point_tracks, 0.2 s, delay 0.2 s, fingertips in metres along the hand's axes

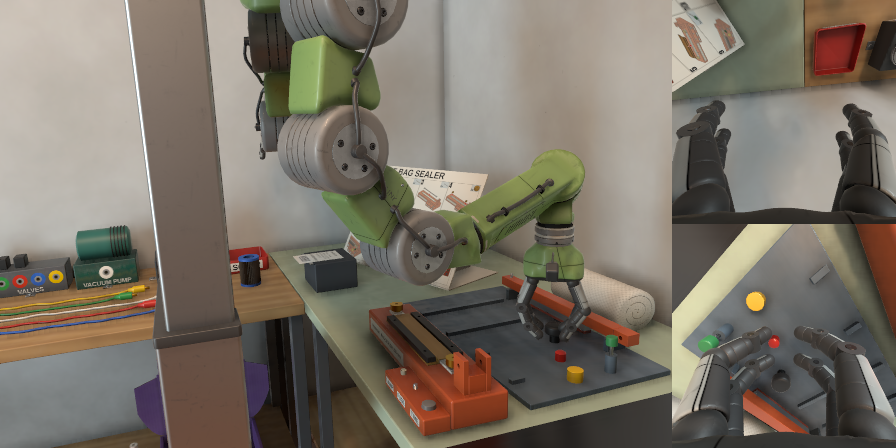R 360 174 951, 5 97 22, -94 -3 35, 24, tips 18 -20 146, 18 19 146, -18 19 146, -18 -19 146. L -138 -211 1637, 3 89 46, -99 10 -13, 126, tips 18 74 147, 18 -74 147, -18 -74 147, -18 74 147. Base. Camera 472, -6 -97 -22
0: (552.3, 258.2, 0.925)
1: (564.1, 328.4, 0.943)
2: (536.2, 326.0, 0.959)
3 thumb: (0.018, -0.020, 0.146)
4 index: (0.018, 0.019, 0.146)
5 middle: (-0.018, 0.019, 0.146)
6 ring: (-0.018, -0.019, 0.146)
10: (284.0, 108.9, 1.581)
11: (261.5, 151.9, 1.627)
12: (312.1, 147.6, 1.646)
13 thumb: (0.018, 0.074, 0.147)
14 index: (0.018, -0.074, 0.147)
15 middle: (-0.018, -0.074, 0.147)
16 ring: (-0.018, 0.074, 0.147)
base: (0.000, 0.000, 0.000)

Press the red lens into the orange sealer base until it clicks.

0: (564.3, 266.9, 0.924)
1: (576.9, 337.3, 0.941)
2: (547.0, 334.0, 0.960)
3 thumb: (0.018, -0.021, 0.146)
4 index: (0.018, 0.021, 0.146)
5 middle: (-0.018, 0.021, 0.146)
6 ring: (-0.018, -0.021, 0.146)
10: (283.9, 108.9, 1.582)
11: (261.4, 151.9, 1.627)
12: (312.0, 147.7, 1.646)
